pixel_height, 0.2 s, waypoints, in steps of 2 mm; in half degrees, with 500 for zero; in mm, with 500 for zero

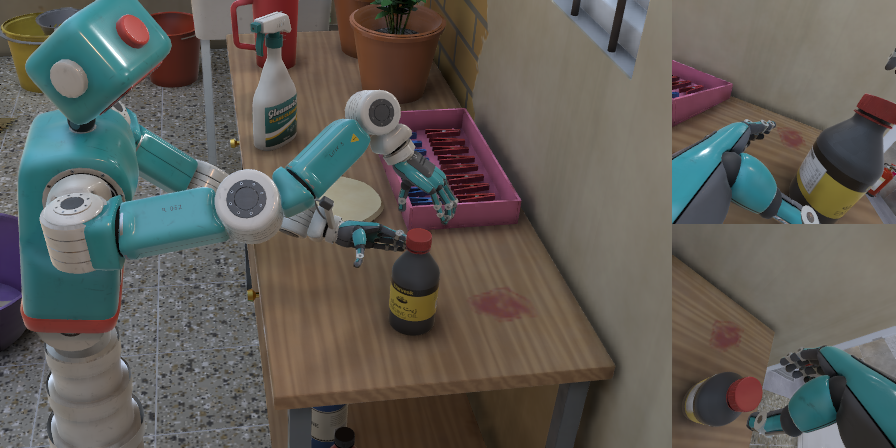R 140 669 1028, 0 100 0, 96 0 -28, 52, tips 10 0 82, 14 62 83, 3 62 83, -8 62 80, -18 62 71. L 100 794 1088, 55 24 -80, -82 0 -57, 63, tips 10 23 72, 14 -84 74, 3 -85 73, -8 -86 71, -20 -81 57. Camera 1673, 1 56 83, 100 -3 0

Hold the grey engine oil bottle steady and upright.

R423209502500503500501t500500500i500500500m500500500r500501500l500501500 L390257439t500500500i500498498m500500500l500500500
